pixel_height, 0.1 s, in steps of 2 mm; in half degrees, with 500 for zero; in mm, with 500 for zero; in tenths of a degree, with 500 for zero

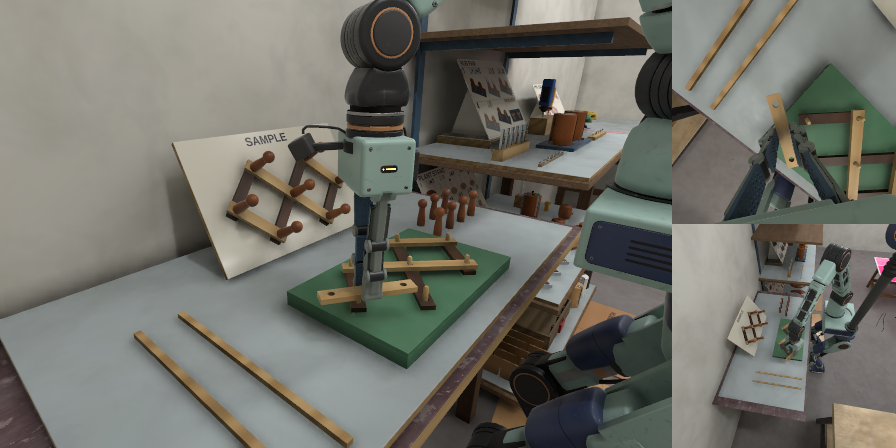R 41 243 440, -1 100 -1, -26 1 97, 21. Base. Camera 1073, 0 36 93, 100 0 0

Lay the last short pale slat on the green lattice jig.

R385263416500517499479 B500500500
